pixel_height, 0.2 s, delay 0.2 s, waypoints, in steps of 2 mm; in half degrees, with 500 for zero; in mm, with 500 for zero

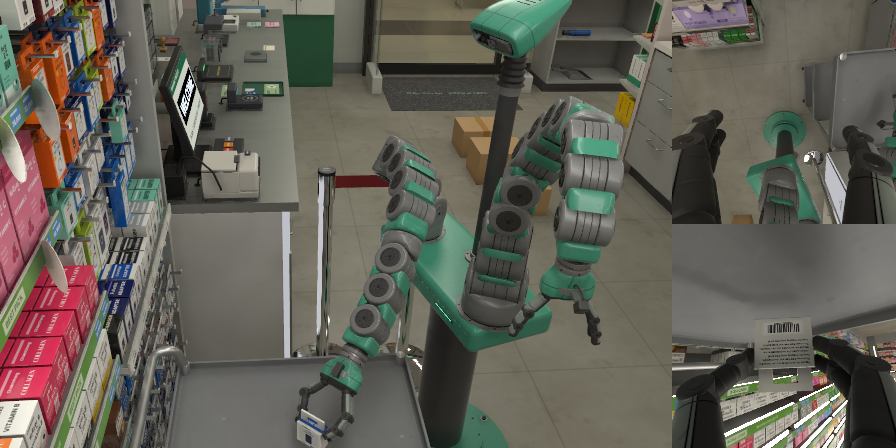R -11 1067 938, -48 56 -68, 82 0 -58, 57, tips 0 -37 145, 12 37 146, -12 37 146. L 431 792 927, 0 100 0, -100 0 4, 126, tips 0 75 145, 12 -74 147, -12 -74 147. Camera 1953, 2 52 85, 100 -3 0

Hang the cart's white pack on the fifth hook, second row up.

R299379483500500500486t500509498i500492499m500492499 L554331581500501500500
